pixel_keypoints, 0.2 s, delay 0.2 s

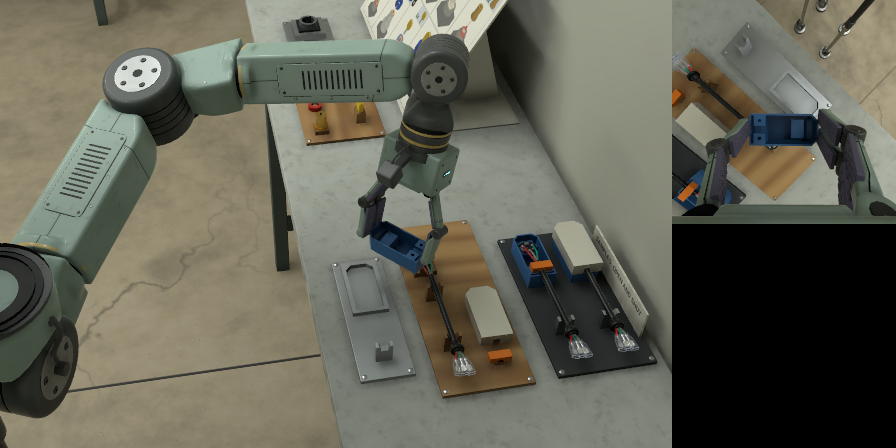R 84 19 1182, -17 83 53, -80 -43 42, 81. Camera 909, 0 -73 -69

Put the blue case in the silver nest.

R570428486557569489528495504
